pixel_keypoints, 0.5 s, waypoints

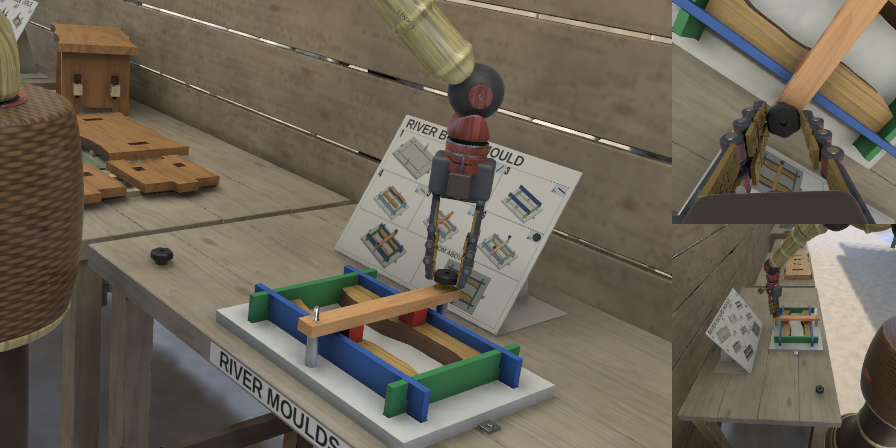R 173 69 1413, -11 94 32, -97 -18 19, 37. Base. Camera 1464, 10 -94 -32

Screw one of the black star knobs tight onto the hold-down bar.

R621454499619577482602552517
